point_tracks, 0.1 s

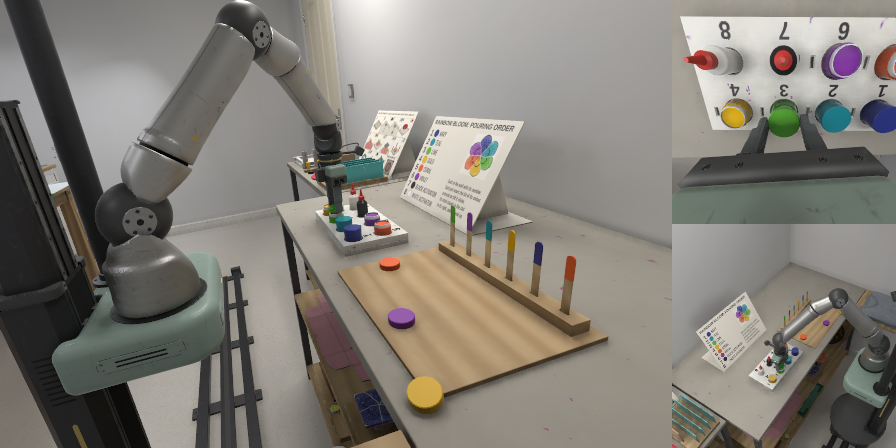R -2 -54 1083, 11 94 33, 35 28 -89, 44. Base. Camera 383, -11 -94 -33
0: (329.7, 163.0, 1.043)
1: (330.6, 201.6, 1.112)
2: (338.4, 206.8, 1.054)
base: (0.000, 0.000, 0.000)

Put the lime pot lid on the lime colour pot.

0: (329.7, 163.8, 1.044)
1: (331.5, 202.9, 1.106)
2: (337.6, 207.0, 1.061)
